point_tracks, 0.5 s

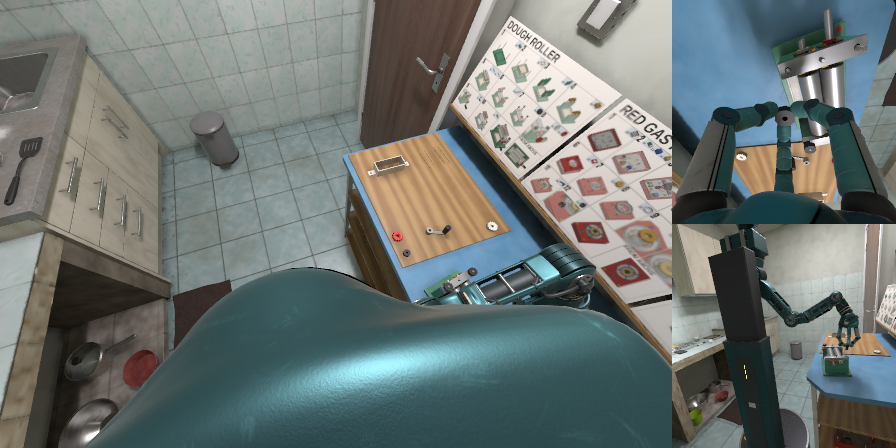R 474 205 635, 0 47 88, -95 -28 15, 18, tips 0 -17 151, 15 9 151, -16 9 151. Base. Camera 812, 0 -47 -88
0: (555.9, 292.1, 0.530)
1: (527.1, 305.2, 0.632)
2: (511.3, 300.3, 0.638)
3: (0.000, -0.017, 0.151)
4: (0.015, 0.009, 0.151)
5: (-0.016, 0.009, 0.151)
base: (0.000, 0.000, 0.000)

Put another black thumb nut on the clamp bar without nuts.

0: (561.8, 313.8, 0.520)
1: (528.3, 321.7, 0.624)
2: (518.6, 320.2, 0.626)
3: (0.000, -0.006, 0.146)
4: (0.001, 0.000, 0.143)
5: (-0.002, 0.001, 0.144)
